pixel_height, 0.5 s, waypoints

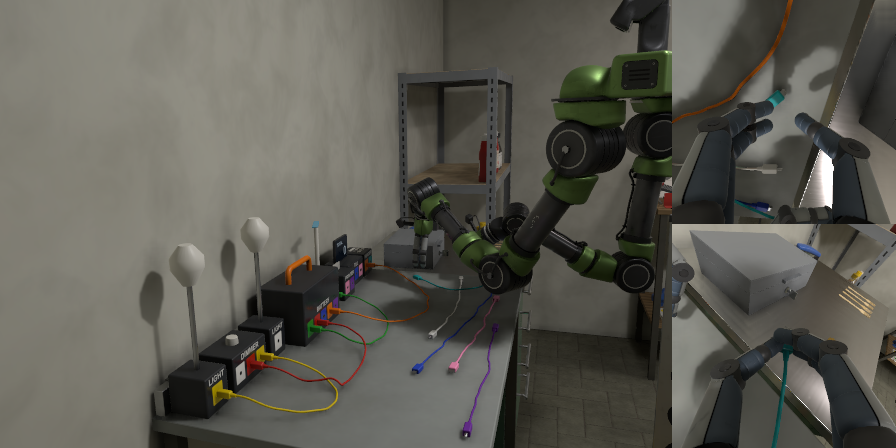R 392 447 1713, -18 45 88, 86 -37 36, 0, tips 0 -9 145, 12 -2 142, -12 15 147. L 244 470 1685, -9 100 3, 28 0 96, 23, tips 0 21 146, 12 -20 147, -12 -19 147. Base. Camera 526, -1 20 98, 100 4 0

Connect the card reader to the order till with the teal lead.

R465248080t500513494i500496498m500478490 L416263049500576500499t500500500i500500500m500500499
